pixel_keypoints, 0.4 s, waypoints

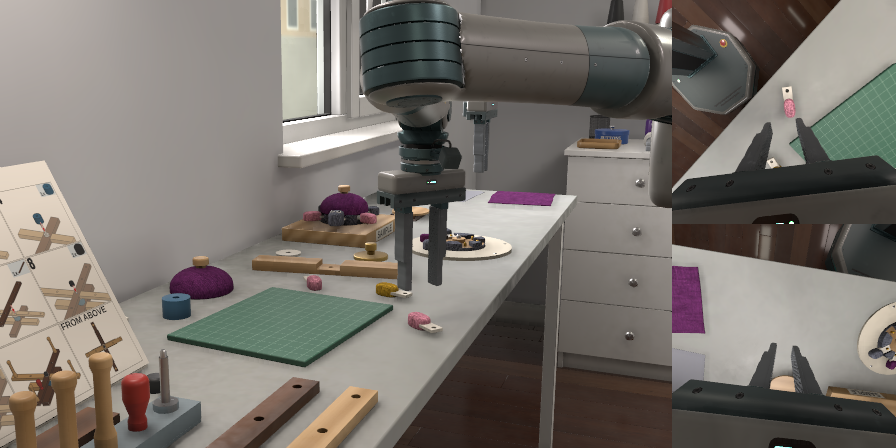R 355 -141 1995, 1 98 20, -39 19 -90, 27. L 127 83 1229, 0 98 21, -87 10 -48, 44. Base. Camera 1195, -1 -98 -20

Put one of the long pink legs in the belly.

R644340500 L582488482563612481597602482 B500500500
